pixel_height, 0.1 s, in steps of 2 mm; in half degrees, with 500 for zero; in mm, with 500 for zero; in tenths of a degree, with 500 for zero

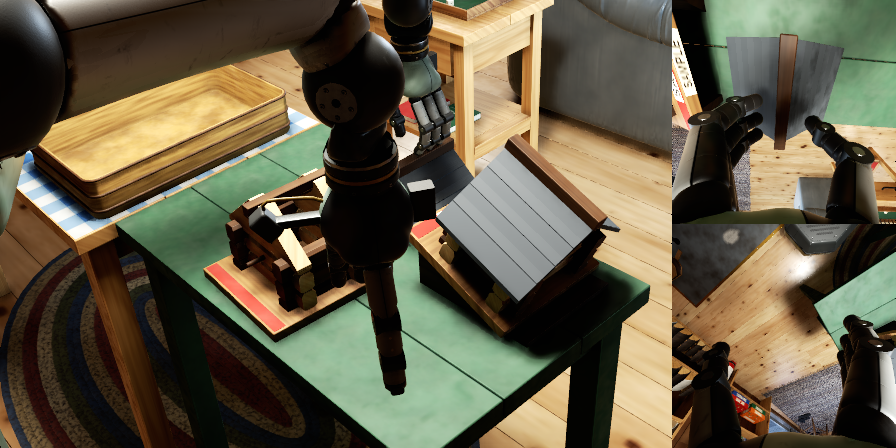R -16 519 601, 0 100 0, -16 0 99, 126, tips 0 -75 145, 23 74 147, 0 74 147, -23 74 147. L 58 725 1295, 0 100 0, -64 -1 77, 49, tips 0 34 145, 23 -33 146, 0 -33 147, -23 -33 146. Base. Camera 1680, -6 57 82, 99 10 0

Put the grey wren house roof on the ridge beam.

R375316580 L413136476500500500499t500499500i500501500m500501500r500501500 B500500500
